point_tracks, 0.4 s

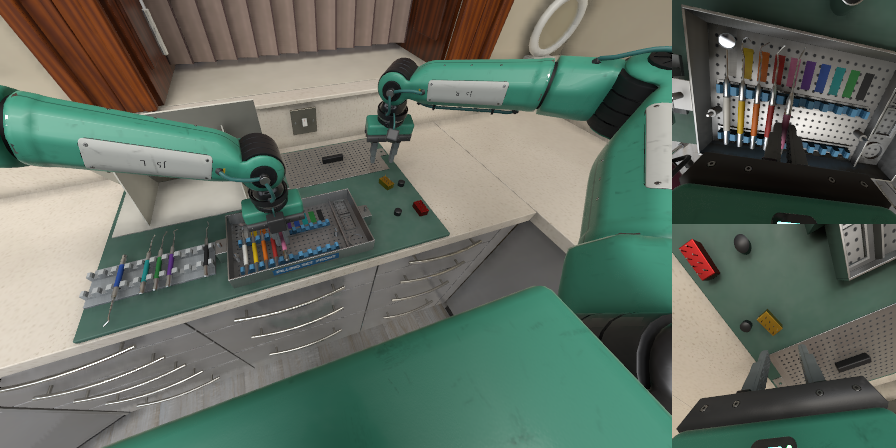R 131 -188 682, -1 53 85, -100 4 -3, 42. L -122 33 547, 0 64 77, 95 -24 20, 8. Base. Camera 502, 0 -63 -77
0: (389.4, 118.8, 0.581)
1: (391.9, 156.4, 0.683)
2: (370.2, 157.1, 0.681)
10: (270.4, 200.2, 0.455)
11: (287.3, 236.1, 0.550)
12: (275.1, 239.2, 0.544)
base: (0.000, 0.000, 0.000)

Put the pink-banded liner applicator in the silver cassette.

0: (389.3, 118.8, 0.581)
1: (391.8, 156.4, 0.683)
2: (370.1, 157.1, 0.681)
10: (270.3, 202.6, 0.459)
11: (285.5, 237.7, 0.554)
12: (276.8, 239.9, 0.550)
